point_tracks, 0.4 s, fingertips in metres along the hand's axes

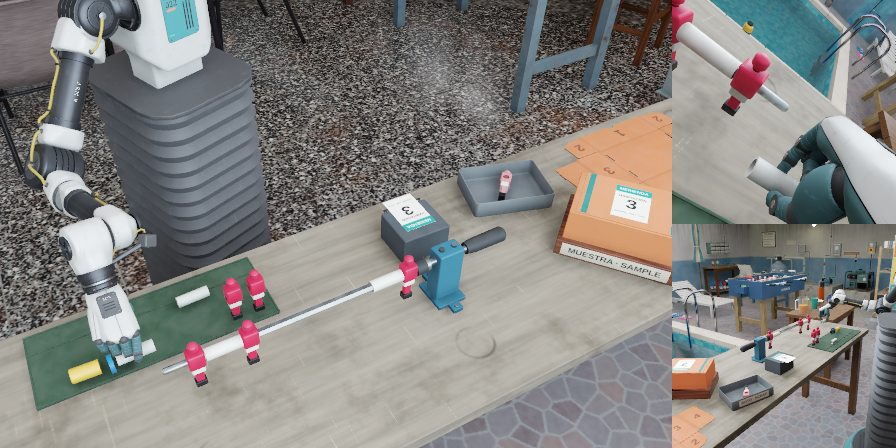R -371 232 1184, 2 74 67, 46 59 -66, 8, tips 15 31 123, 16 64 125, 7 44 64, -10 41 57, -21 40 52. Base. Camera 1060, -2 -74 -67
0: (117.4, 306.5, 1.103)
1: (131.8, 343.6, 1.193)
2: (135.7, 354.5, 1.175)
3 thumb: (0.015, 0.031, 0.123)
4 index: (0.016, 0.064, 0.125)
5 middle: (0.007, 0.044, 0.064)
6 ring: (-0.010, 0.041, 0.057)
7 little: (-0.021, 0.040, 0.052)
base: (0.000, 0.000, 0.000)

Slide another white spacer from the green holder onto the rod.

0: (111.1, 332.9, 1.040)
1: (127.1, 371.9, 1.127)
2: (130.0, 380.5, 1.114)
3 thumb: (0.016, 0.043, 0.120)
4 index: (0.017, 0.052, 0.121)
5 middle: (0.007, 0.045, 0.062)
6 ring: (-0.010, 0.043, 0.056)
7 little: (-0.021, 0.041, 0.051)
